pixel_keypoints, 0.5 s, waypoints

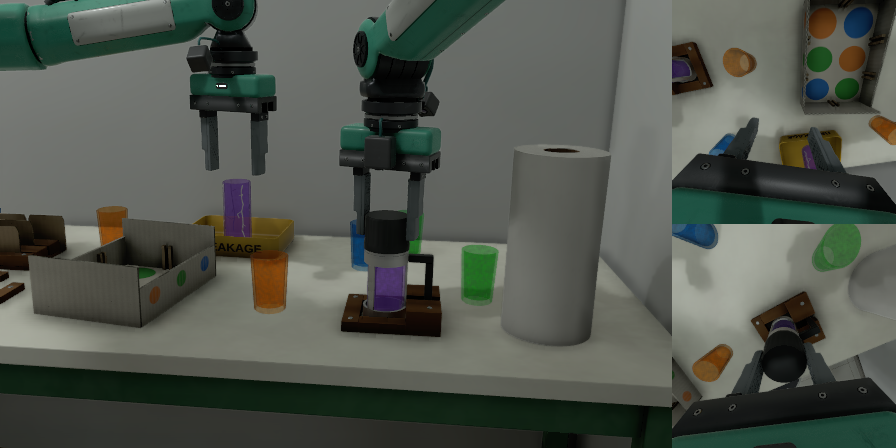R 62 3 826, -1 97 24, 92 11 -39, 52. L -140 -83 940, -1 97 25, -89 -12 44, 67. Base. Camera 326, 1 -97 -25

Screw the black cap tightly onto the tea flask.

R553356501545494521556514479 L396277500 B500500500
